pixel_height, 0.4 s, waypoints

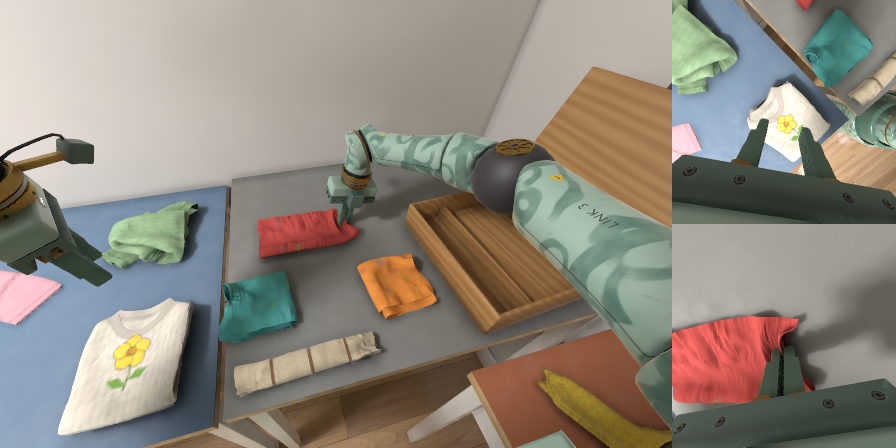R 18 489 493, -19 98 -5, 95 20 23, 3. L -332 300 214, 6 99 10, 70 3 -71, 40. Base. Head -14 46. Camera 503, 0 72 70, 100 0 0

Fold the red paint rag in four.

R341219015500500500503 L092264204 B500500499 E501500
